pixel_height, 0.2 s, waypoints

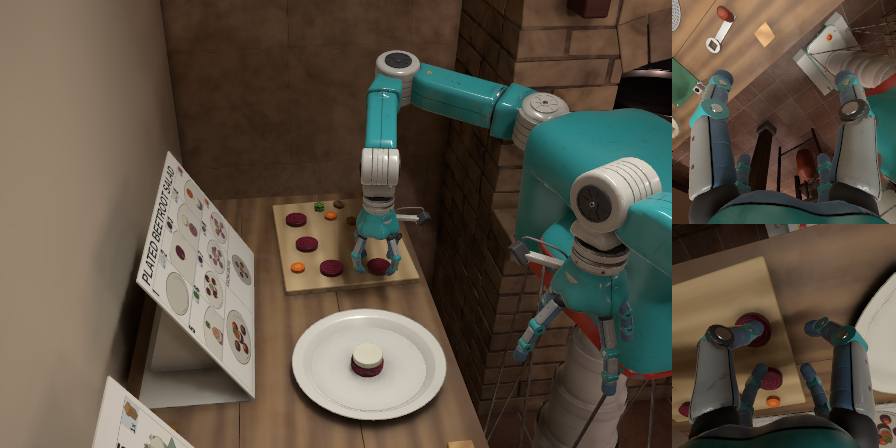R 84 768 1057, 0 100 0, -77 0 -64, 62, tips 0 -38 123, 38 0 123, 0 37 123, -38 0 123. L 298 558 595, 0 100 0, -24 0 97, 126, tips 0 73 123, 73 0 123, 0 -73 123, -73 0 123. Base. Camera 835, 0 54 84, 100 0 0

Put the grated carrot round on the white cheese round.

R378234067500504500501t500501500i500500500m500501500r500500500 L574342278500500500500 B500500500
